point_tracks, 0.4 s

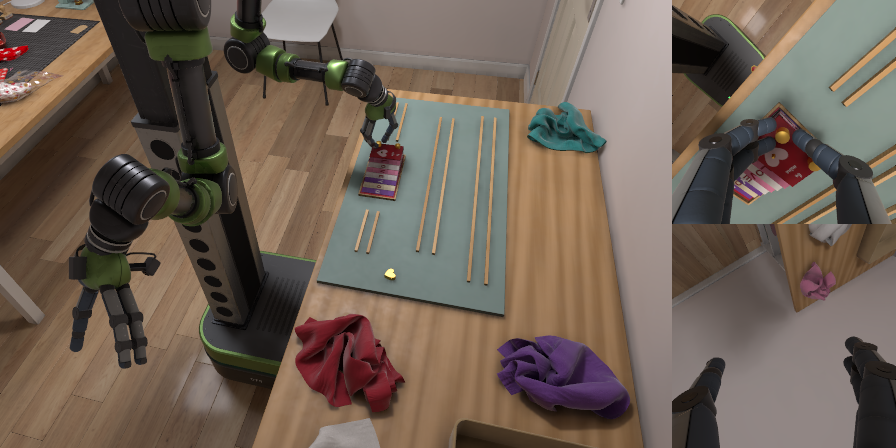R -334 178 705, 1 100 -2, 82 -2 -58, 126, tips 0 -75 146, 12 74 147, -12 74 147. L 126 -246 1445, 2 67 74, 90 -34 28, 17, tips 0 18 145, 12 -17 147, -12 -16 146. Base. Camera 985, -4 -67 -74
0: (102.5, 263.2, 0.708)
1: (75.9, 340.9, 0.747)
2: (131.6, 354.0, 0.663)
3: (0.000, -0.075, 0.146)
4: (0.012, 0.074, 0.147)
5: (-0.012, 0.074, 0.147)
10: (379.8, 104.3, 1.356)
11: (383.6, 137.2, 1.450)
12: (372.5, 140.9, 1.439)
13: (0.000, 0.018, 0.145)
14: (0.012, -0.017, 0.147)
15: (-0.012, -0.016, 0.146)
base: (0.000, 0.000, 0.000)

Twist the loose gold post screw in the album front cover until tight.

0: (102.7, 263.6, 0.708)
1: (76.0, 341.3, 0.747)
2: (131.8, 354.5, 0.663)
10: (379.6, 104.1, 1.355)
11: (378.6, 135.3, 1.455)
12: (377.8, 142.3, 1.434)
13: (0.000, 0.014, 0.146)
14: (0.012, -0.012, 0.147)
15: (-0.012, -0.013, 0.146)
